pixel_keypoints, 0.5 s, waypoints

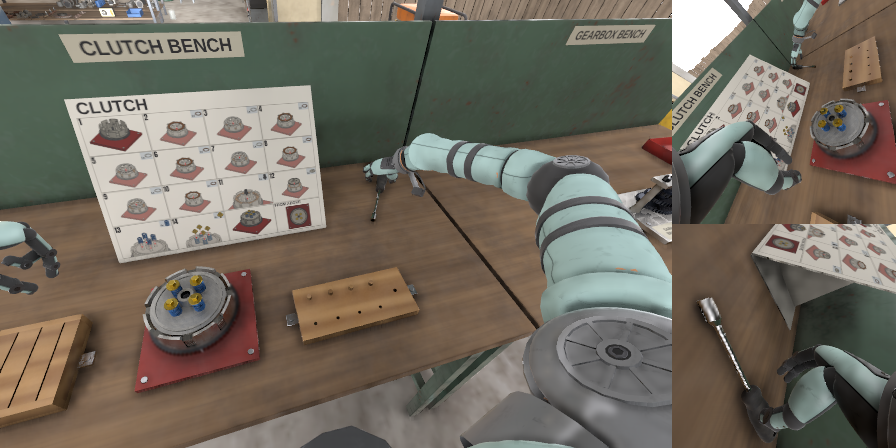R 127 -128 825, 10 21 97, -97 -21 15, 46, tips 12 10 104, 20 69 105, 5 69 106. L -380 70 370, -4 70 71, -39 65 -65, 5, tips 13 -27 105, 13 -52 106, 6 -37 62. Base. Head -29 41. Camera 551, 5 -70 -71

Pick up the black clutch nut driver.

R546419552555446545531438545t500500500i500500500m500500500 L130477501192593496216567504t500500500i500500500m500500500 B500500500
